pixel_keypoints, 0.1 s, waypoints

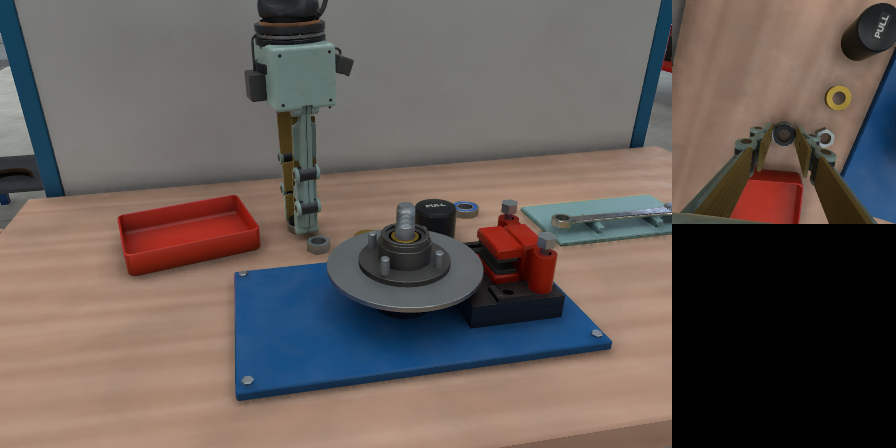R -52 -20 817, 3 90 44, 35 41 -84, 40. Camera 372, -3 -90 -44

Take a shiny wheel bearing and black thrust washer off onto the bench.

R459361501456464510472494491
